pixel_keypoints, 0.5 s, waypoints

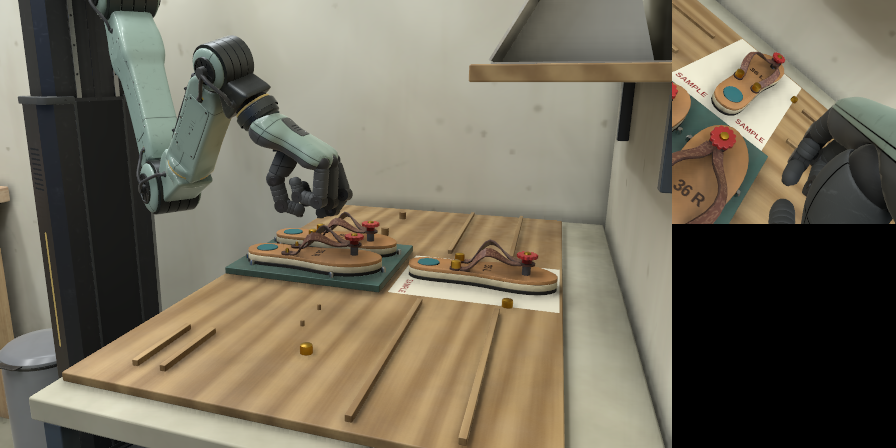R -41 -7 909, 0 97 26, 96 7 -27, 6, tips 22 38 128, 24 75 130, 8 52 89, -13 48 79. Base. Camera 343, 0 -97 -25

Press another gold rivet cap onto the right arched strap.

R467454275462592289473599276t500500500i500500500m500501500r500500500 B500500500
